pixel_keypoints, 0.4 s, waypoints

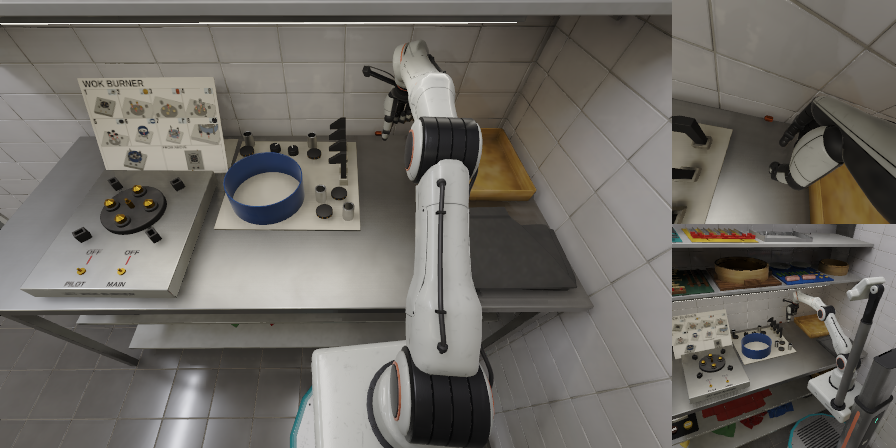R 181 -325 1017, -14 69 71, 35 -63 69, 20, tips 22 35 176, 22 91 177, 9 62 104, -14 57 93, -30 55 84. Base. Camera 711, 0 -61 -80

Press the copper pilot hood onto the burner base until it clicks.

R562308503547359515552355504t499503500i499504501m500499501l500500501 B500500500
